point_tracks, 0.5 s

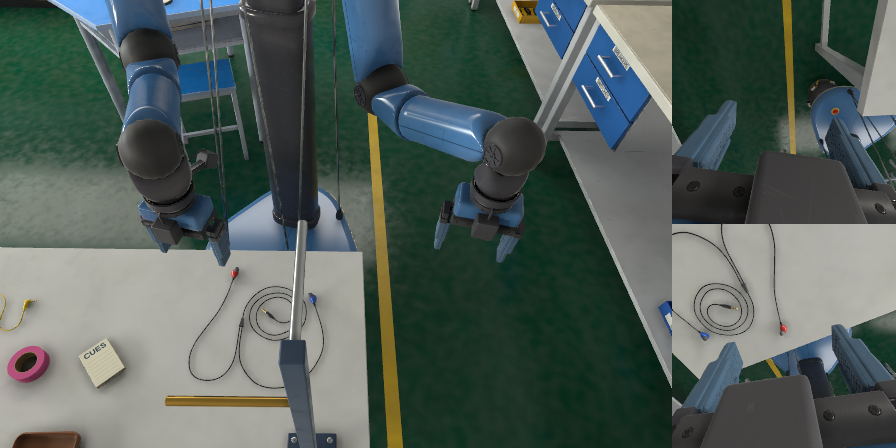R -236 42 726, -1 61 79, -97 -21 14, 94. L 228 36 740, -1 61 79, -97 -20 14, 94. Base. Camera 786, 1 -61 -79
0: (173.2, 201.3, 0.631)
1: (225.4, 255.3, 0.718)
2: (162.3, 240.8, 0.734)
10: (489.7, 198.0, 0.645)
11: (435.4, 237.4, 0.748)
12: (503.3, 251.5, 0.732)
base: (0.000, 0.000, 0.000)

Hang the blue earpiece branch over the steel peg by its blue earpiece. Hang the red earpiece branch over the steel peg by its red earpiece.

0: (172.8, 201.2, 0.631)
1: (225.0, 255.3, 0.718)
2: (161.9, 240.7, 0.735)
10: (489.3, 197.6, 0.645)
11: (435.0, 237.0, 0.748)
12: (503.0, 251.2, 0.732)
base: (-0.029, 0.060, 0.086)
